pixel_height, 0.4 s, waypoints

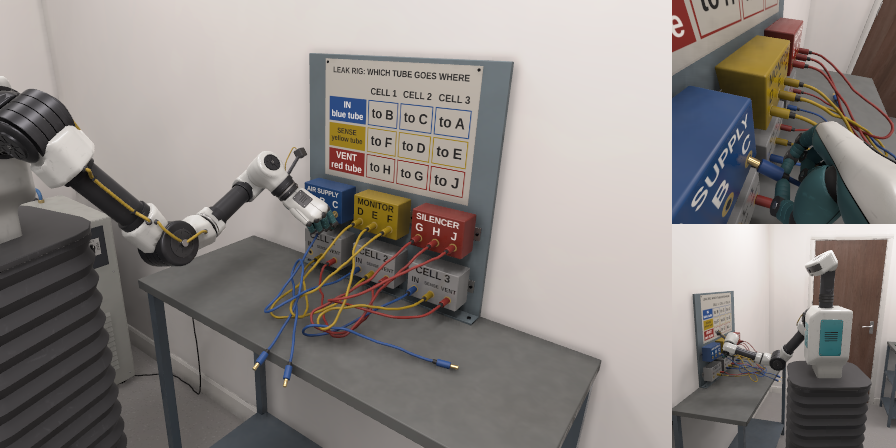R -20 475 1209, 33 86 39, 73 3 -68, 0, tips 17 35 106, 19 55 109, 7 45 63, -10 43 57, -22 42 51. Base. Camera 636, 0 36 93, 100 -1 0

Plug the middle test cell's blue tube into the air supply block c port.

R324224173487500511500t501509496i501492495m500500500r500500499l501499500 B500500500
